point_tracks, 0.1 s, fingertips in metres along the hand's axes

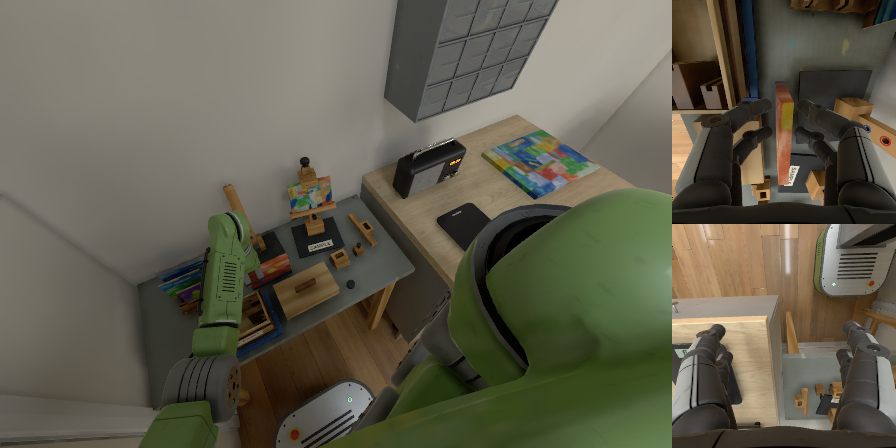R 352 164 686, 0 59 81, -88 38 -28, 126, tips 18 -74 147, 18 74 147, -18 74 147, -18 -74 147. L -254 144 830, -5 52 85, -48 -76 43, 27, tips 18 22 147, 18 -22 146, -18 -22 146, -18 21 146. Base. Camera 863, 0 -59 -81
0: (498.5, 266.2, 0.590)
1: (496.4, 275.9, 0.707)
2: (453.2, 301.8, 0.666)
3 thumb: (0.018, -0.074, 0.147)
4 index: (0.018, 0.074, 0.147)
5 middle: (-0.018, 0.074, 0.147)
6 ring: (-0.018, -0.074, 0.147)
10: (241.7, 253.9, 0.727)
11: (248.5, 264.2, 0.840)
12: (253.9, 277.3, 0.819)
13 thumb: (0.018, 0.022, 0.147)
14 index: (0.018, -0.022, 0.146)
15 middle: (-0.018, -0.022, 0.146)
16 ring: (-0.018, 0.021, 0.146)
base: (0.000, 0.000, 0.000)

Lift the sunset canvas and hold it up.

0: (498.5, 266.2, 0.590)
1: (496.4, 275.9, 0.707)
2: (453.2, 301.7, 0.666)
10: (241.7, 253.9, 0.727)
11: (248.9, 265.1, 0.838)
12: (253.5, 276.3, 0.821)
13 thumb: (0.018, 0.016, 0.147)
14 index: (0.018, -0.017, 0.146)
15 middle: (-0.018, -0.017, 0.146)
16 ring: (-0.018, 0.016, 0.146)
